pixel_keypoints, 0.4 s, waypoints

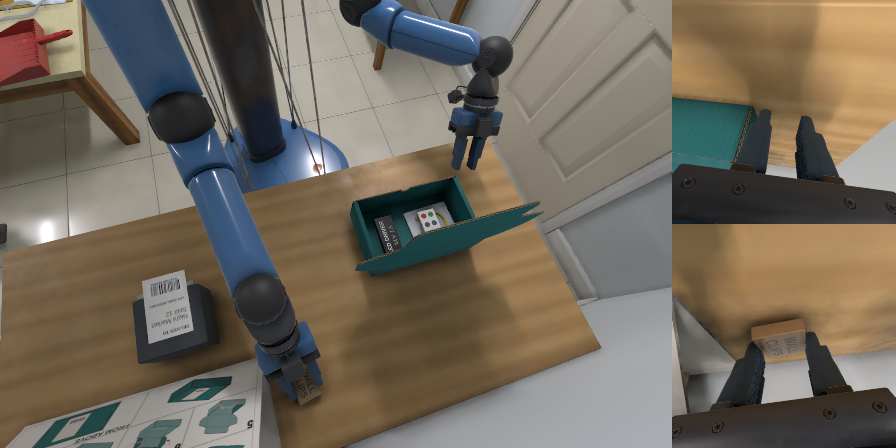R -59 294 606, 24 82 52, 90 -39 20, 43. L 301 -142 771, -3 84 55, 99 -5 12, 28. Base. Camera 699, 6 -35 -93

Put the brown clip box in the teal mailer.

R444673436453748444481727442 L640330500 B500500500
